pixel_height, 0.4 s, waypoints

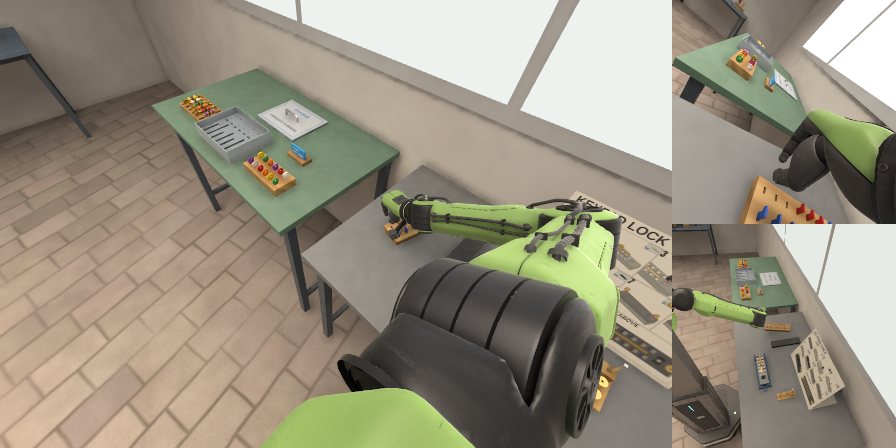R 164 674 565, 6 96 27, -42 -22 88, 4, tips 15 33 124, 16 60 126, 6 44 74, -10 40 66. Base. Head -46 52. Camera 784, 0 78 62, 100 0 0

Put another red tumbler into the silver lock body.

R407195118510555507499t500500500i500500500m500500500r500500500 B500500500
